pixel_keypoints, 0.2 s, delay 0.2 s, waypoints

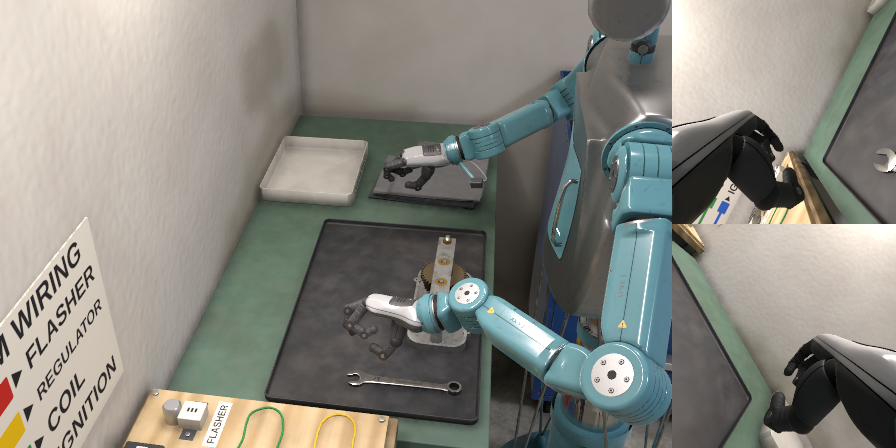R 138 -90 1810, -49 57 66, -87 -32 -37, 17, tips 17 25 107, 17 69 108, 7 44 74. L 39 206 1372, -53 75 40, 77 62 -13, 17, tips 17 -25 106, 17 -69 107, 6 -44 74. Base. Camera 1089, -3 -83 -56

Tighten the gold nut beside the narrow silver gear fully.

done
